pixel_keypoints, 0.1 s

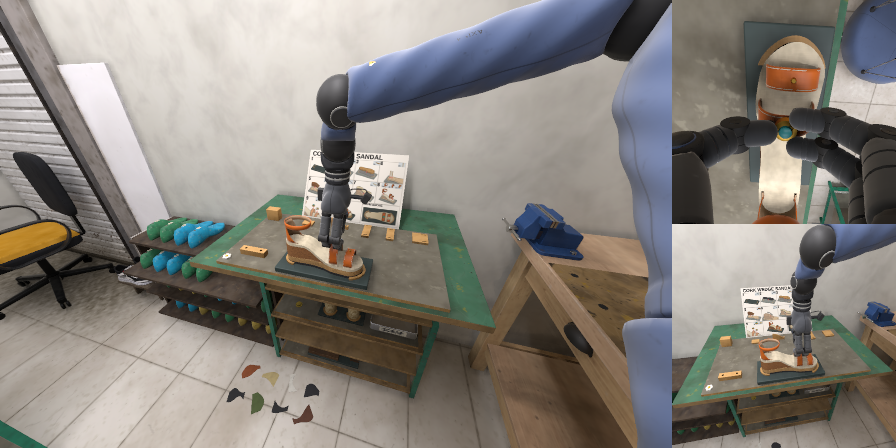R 0 48 632, -1 86 52, -28 49 -82, 9, tips 0 -18 158, 15 14 159, -15 13 159. Base. Head -9 30. Camera 474, 0 -87 -50

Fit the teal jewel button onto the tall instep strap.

R500468503501522497498528508t500512494i500490495m500489495 B500500500 E501501
